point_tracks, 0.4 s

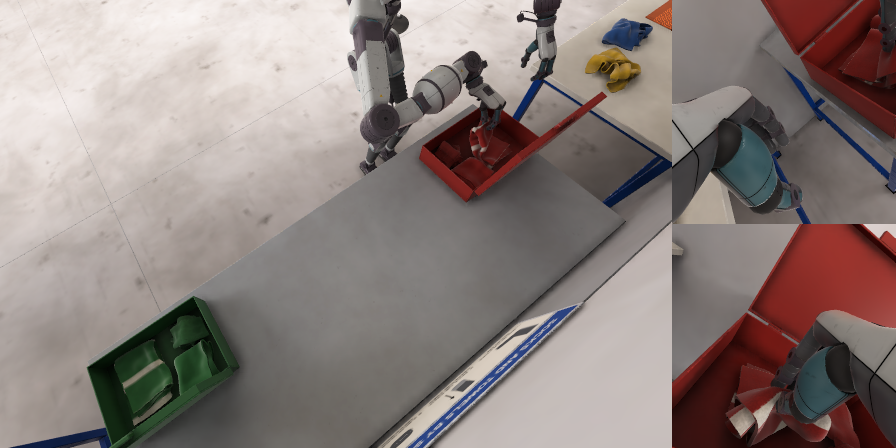R 636 -416 1318, 26 64 73, 53 54 -66, 2, tips 14 40 154, 31 60 154, 5 66 156. L 817 -647 1344, 4 33 94, -42 -85 32, 55, tips 21 -20 153, 30 -96 154, 6 -96 154. Base. Camera 1988, -7 -42 -90
0: (492.1, 95.1, 1.231)
1: (486.9, 121.3, 1.325)
2: (491.5, 123.1, 1.310)
3: (0.014, 0.040, 0.154)
4: (0.031, 0.060, 0.154)
5: (0.005, 0.066, 0.156)
10: (545.8, 44.7, 1.231)
11: (523.7, 63.0, 1.356)
12: (534.8, 75.5, 1.332)
13: (0.021, -0.020, 0.153)
14: (0.030, -0.096, 0.154)
15: (0.006, -0.096, 0.154)
base: (0.000, 0.000, 0.000)

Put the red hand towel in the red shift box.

0: (487.7, 98.3, 1.257)
1: (481.6, 123.0, 1.355)
2: (485.5, 124.8, 1.343)
3: (0.025, 0.078, 0.139)
4: (0.029, 0.040, 0.144)
5: (0.007, 0.050, 0.148)
10: (545.8, 44.7, 1.231)
11: (523.8, 62.9, 1.356)
12: (534.8, 75.5, 1.332)
13: (0.021, -0.020, 0.154)
